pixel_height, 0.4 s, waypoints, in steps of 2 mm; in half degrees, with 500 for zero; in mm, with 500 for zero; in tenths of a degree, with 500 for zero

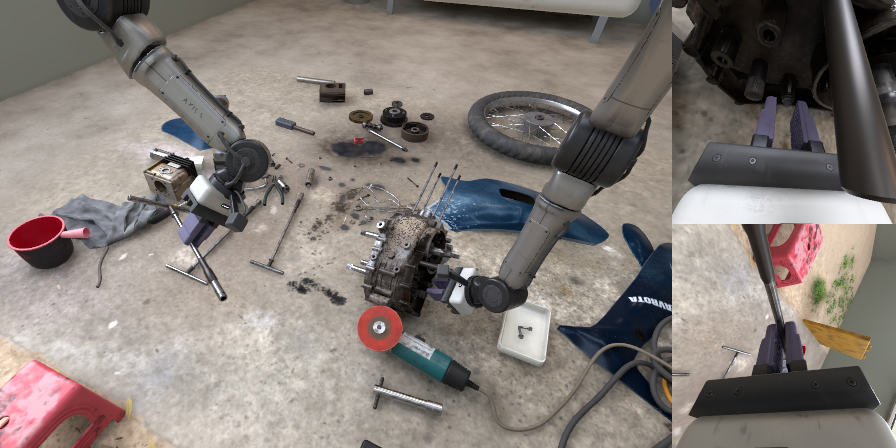R -259 496 507, -63 64 -43, -54 -76 -35, 8. L 247 763 595, -57 62 54, 50 -26 83, 21. Base. Camera 839, 0 68 74, 100 0 0

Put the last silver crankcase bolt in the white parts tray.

R190234172500500500492 L436288038500500500479 B500500500
